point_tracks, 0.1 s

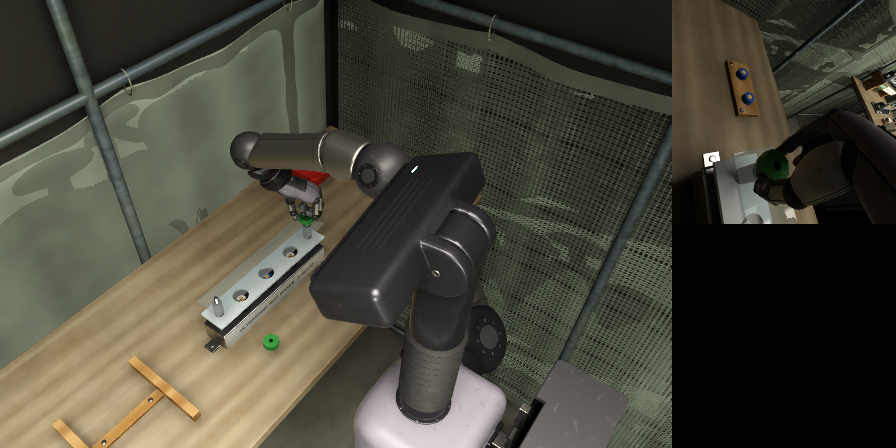R -60 -17 1214, 1 71 71, 100 2 -3, 16, tips 12 19 105, 12 59 106, 5 37 62, -8 34 55. Base. Camera 977, -1 -71 -71
0: (303.0, 169.6, 1.129)
1: (296.9, 214.6, 1.214)
2: (314.2, 215.0, 1.213)
3: (0.012, 0.019, 0.105)
4: (0.012, 0.059, 0.106)
5: (0.005, 0.037, 0.062)
6: (-0.008, 0.034, 0.055)
base: (0.000, 0.000, 0.000)

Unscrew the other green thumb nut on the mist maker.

0: (302.9, 169.5, 1.129)
1: (301.0, 216.4, 1.210)
2: (310.0, 213.1, 1.217)
3: (0.012, 0.022, 0.104)
4: (0.013, 0.053, 0.104)
6: (-0.008, 0.034, 0.054)
